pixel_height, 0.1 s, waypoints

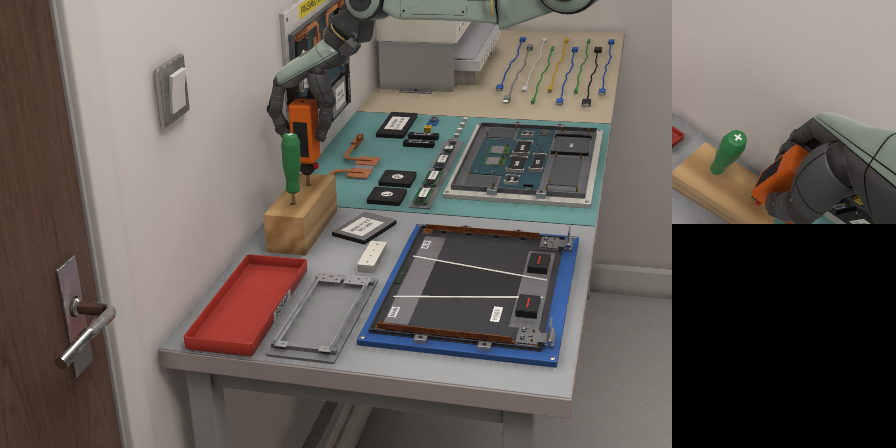R -83 593 1687, 0 100 0, -96 0 29, 38, tips 19 27 149, 31 84 150, 8 84 150, -13 49 80. Base. Camera 753, -2 42 91, 100 5 0

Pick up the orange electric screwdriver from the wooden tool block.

R303126169500499500483t505548480i497477493m499477490r500500496 B500500500
